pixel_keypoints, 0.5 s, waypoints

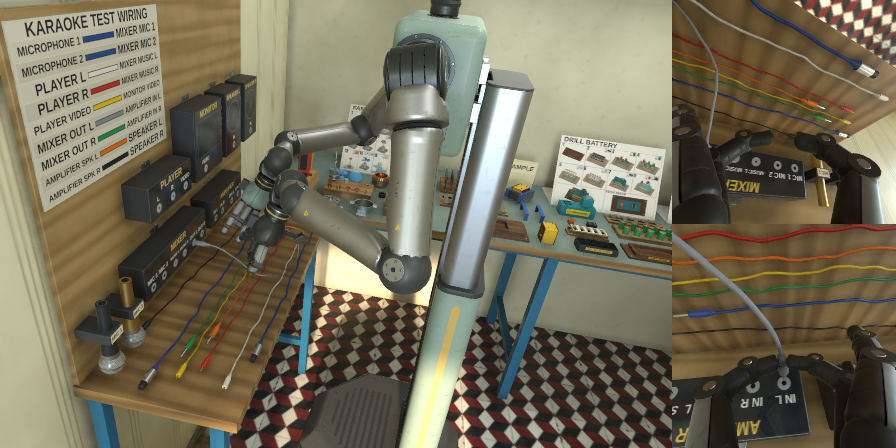R -282 -2 1409, -53 73 43, -14 42 -90, 7, tips 0 -15 130, 23 77 145, 0 9 131, -23 77 145. L -213 100 1171, -48 80 36, 16 48 -86, 20, tips 0 20 129, 23 -99 132, 0 -18 131, -23 -102 129. Base. Camera 821, 9 -87 -48

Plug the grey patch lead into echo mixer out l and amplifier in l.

R416450502398494499396497505t500511493i500501500m500485490r500500500 L434502499413568497413552502t500500500i500496496m500499500r500500500 B500500500
